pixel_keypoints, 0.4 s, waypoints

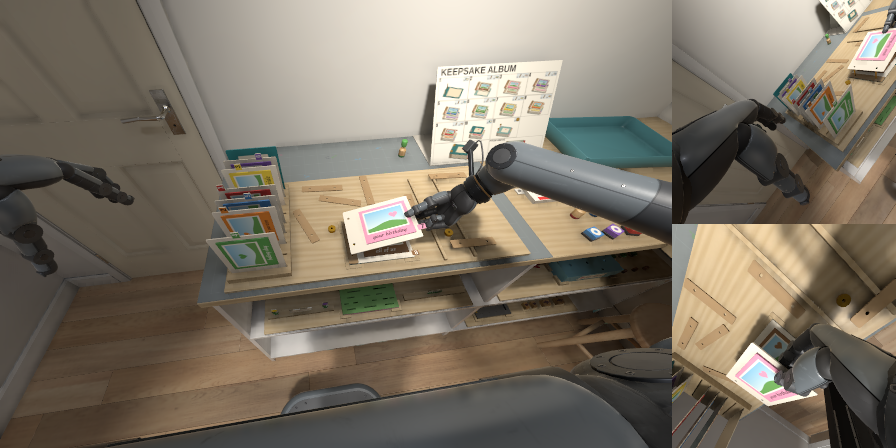R 181 -21 607, -96 25 11, 23 52 82, 0, tips 17 40 123, 24 56 124, 6 55 124, -14 43 56. L -336 4 335, -1 62 79, -21 77 -60, 96, tips 17 13 122, 29 -106 123, 6 -107 125, -18 -107 121. Base. Head -8 52. Camera 573, 0 -62 -79

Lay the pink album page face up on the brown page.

R622470510572485511572492511t503525489i499486494m500488493r500500500 L154390500t500500500i500500500m500500500r500500500 B500500500
